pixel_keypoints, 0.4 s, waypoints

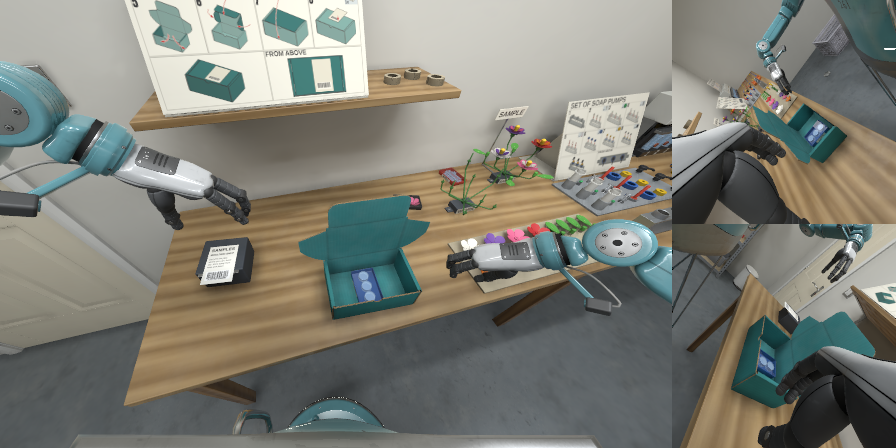R 289 112 494, -9 51 86, -97 -25 4, 39, tips 15 19 125, 21 74 125, 4 74 125. L -213 -7 380, -2 56 83, -98 13 -12, 92, tips 15 7 124, 21 -100 126, 4 -100 126. Base. Head 0 48. Camera 585, 0 -67 -74

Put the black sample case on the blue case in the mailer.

R670542501641579501618570500t500499500i500500500m500500500 L333410500341499501407486499t500500500i500500500m500500500 B505443552 E500499
